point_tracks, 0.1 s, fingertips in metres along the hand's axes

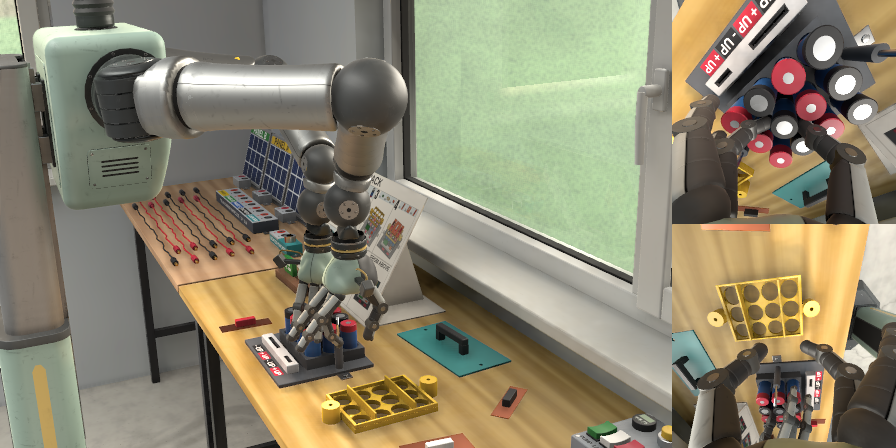R 29 190 1462, 5 95 30, -92 15 -35, 37, tips 0 -28 145, 23 102 129, 0 27 147, -23 102 129. L -26 187 1688, 4 96 29, 38 -28 88, 28, tips 0 24 145, 23 -78 145, 0 -21 147, -23 -78 145. Base. Camera 754, -4 -95 -29
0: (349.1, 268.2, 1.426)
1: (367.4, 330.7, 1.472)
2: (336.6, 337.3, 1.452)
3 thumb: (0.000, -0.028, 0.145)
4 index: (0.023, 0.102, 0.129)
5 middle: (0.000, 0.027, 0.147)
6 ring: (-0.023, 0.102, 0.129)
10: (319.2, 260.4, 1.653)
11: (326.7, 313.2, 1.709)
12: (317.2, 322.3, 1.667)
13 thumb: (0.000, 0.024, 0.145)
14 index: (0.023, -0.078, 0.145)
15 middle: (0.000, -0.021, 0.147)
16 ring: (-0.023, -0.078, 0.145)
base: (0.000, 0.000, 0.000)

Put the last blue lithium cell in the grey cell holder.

0: (349.1, 268.2, 1.426)
1: (367.3, 330.7, 1.472)
2: (336.6, 337.3, 1.452)
3 thumb: (0.000, -0.029, 0.145)
5 middle: (0.000, 0.026, 0.147)
10: (319.2, 260.3, 1.653)
11: (326.7, 313.0, 1.709)
12: (317.1, 322.3, 1.667)
14 index: (0.023, -0.079, 0.145)
15 middle: (0.000, -0.021, 0.146)
